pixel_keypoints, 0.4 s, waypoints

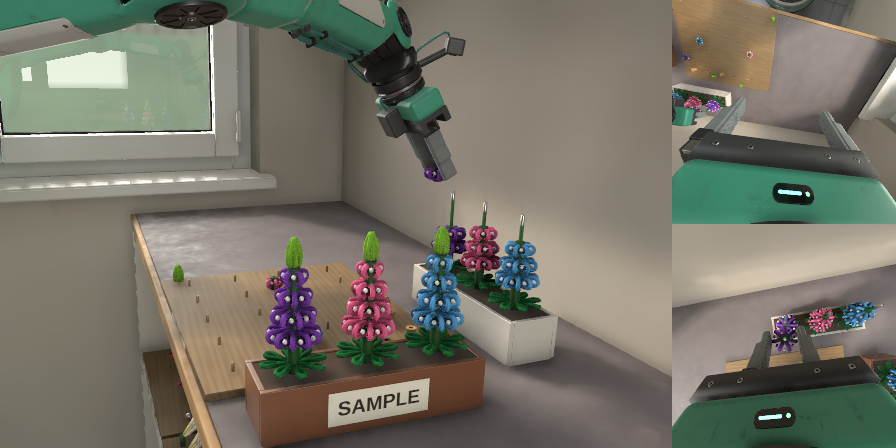R 148 -82 905, 45 80 39, 37 23 -90, 37. L -127 -343 1042, -2 97 25, -39 -24 89, 110. Base. Camera 358, 2 -97 -25

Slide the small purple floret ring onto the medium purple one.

R580308510605413504622420514 L423108500
